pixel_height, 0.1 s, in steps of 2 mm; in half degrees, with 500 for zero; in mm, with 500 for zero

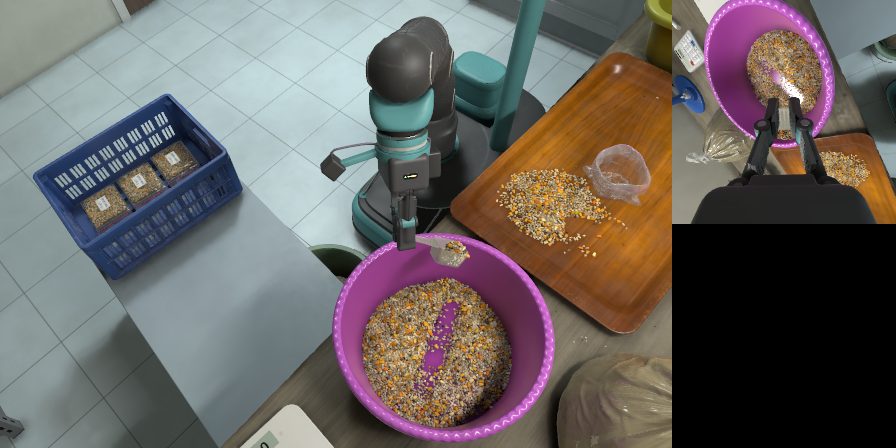R 35 633 380, 0 90 -44, -21 43 88, 11. Camera 1613, -8 84 54, 100 10 0

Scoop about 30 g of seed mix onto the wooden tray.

R403235490500500500489
